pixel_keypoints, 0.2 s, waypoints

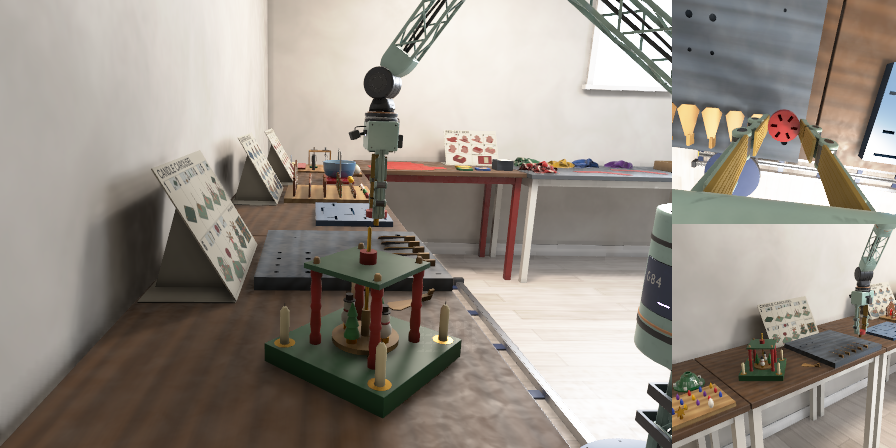R 115 -47 1407, -3 97 22, -6 -23 97, 59. Camera 381, 3 -97 -22

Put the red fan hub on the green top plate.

R542400473541468476538461472
